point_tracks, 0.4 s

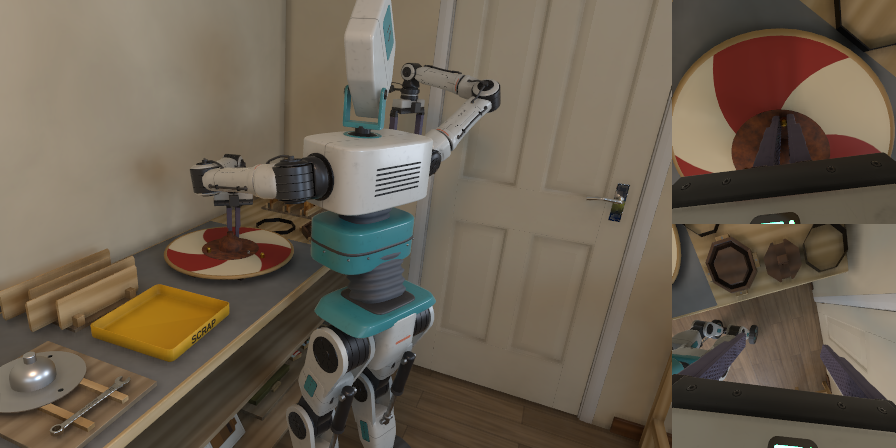R 254 -293 1771, -5 94 35, 74 -19 64, 128. L -359 40 1682, -5 94 35, 96 -5 27, 12. Base. Camera 684, 5 -94 -35
0: (406.8, 111.0, 1.729)
1: (390.1, 145.8, 1.723)
2: (416.1, 142.3, 1.818)
10: (232.2, 202.0, 1.641)
11: (237.5, 234.2, 1.686)
12: (228.3, 234.7, 1.678)
base: (0.000, 0.000, 0.000)

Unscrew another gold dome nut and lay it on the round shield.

10: (232.2, 202.0, 1.641)
11: (234.4, 233.5, 1.691)
12: (231.3, 235.4, 1.673)
